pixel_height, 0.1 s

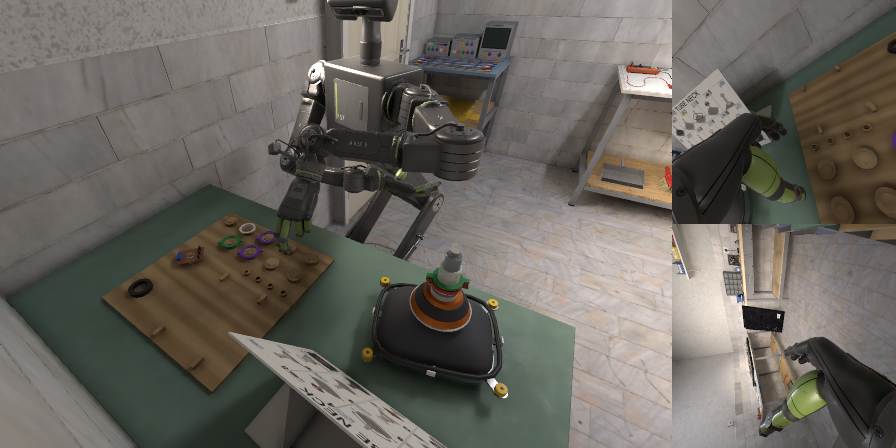R 260 476 863, 80 -34 50, 59 59 -55, 96, tips 15 -12 123, 21 106 124, 4 106 125, -13 107 122, -28 104 102. L -112 480 568, -3 100 -1, 39 2 92, 81, tips 15 1 125, 24 -95 125, 6 -95 125, -10 -40 66, -22 -39 59. Base. Camera 650, -2 62 78, 100 3 0

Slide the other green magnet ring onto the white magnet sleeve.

R424169173500500500500t500500500 L275234145499493500501t500500500i500500500m500500500r500500500l500500500
